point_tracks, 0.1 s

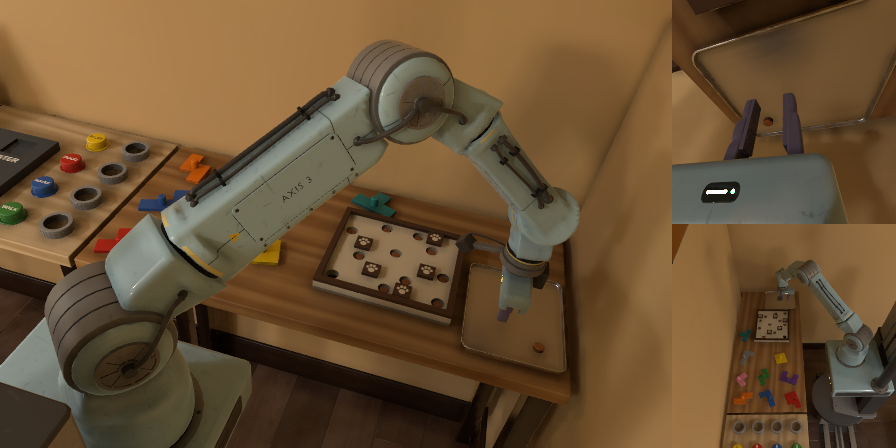R 285 129 923, -8 75 66, 29 -61 73, 28. Base. Camera 726, 7 -76 -65
0: (526.3, 248.3, 0.844)
1: (503.0, 309.7, 0.906)
2: (504.9, 289.4, 0.941)
base: (0.000, 0.000, 0.000)

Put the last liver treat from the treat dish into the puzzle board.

0: (558.0, 268.8, 0.825)
1: (532.1, 330.1, 0.886)
2: (533.0, 308.7, 0.921)
